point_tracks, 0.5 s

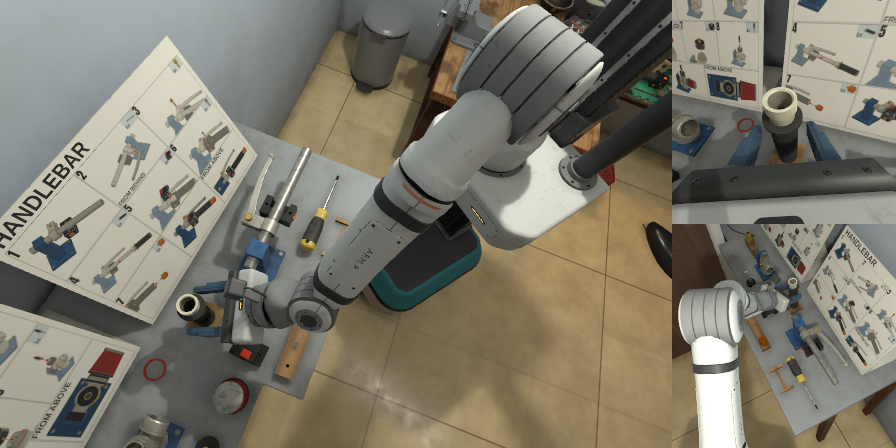R -232 146 612, -91 15 38, 1 -92 38, 58. Camera 745, 13 -38 -92
0: (256.8, 304.9, 0.565)
1: (194.6, 333.6, 0.597)
2: (201.6, 286.6, 0.627)

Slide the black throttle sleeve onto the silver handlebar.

0: (248.1, 305.8, 0.575)
1: (187.2, 334.1, 0.606)
2: (194.4, 287.7, 0.636)
